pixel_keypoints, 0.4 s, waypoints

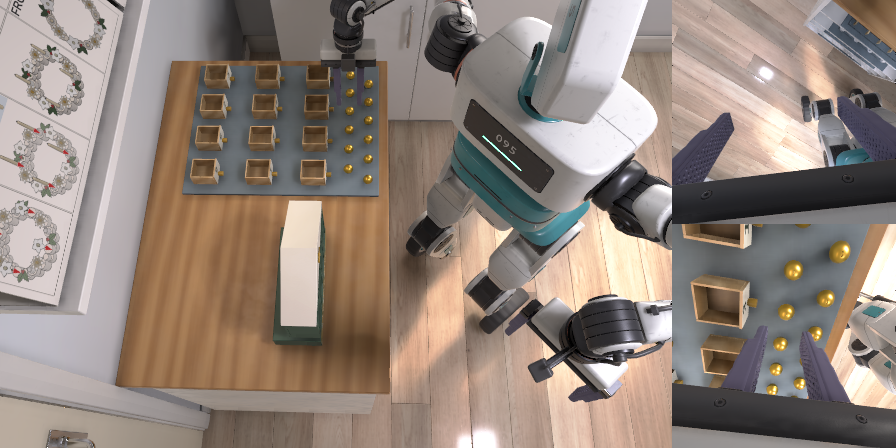R 34 -319 1426, 3 58 81, 100 0 -4, 40. L 342 223 917, 3 39 92, -64 -70 32, 128. Base. Camera 2126, -3 -39 -92

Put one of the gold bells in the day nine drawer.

R512259517500316516524315516 L732681500 B500500500
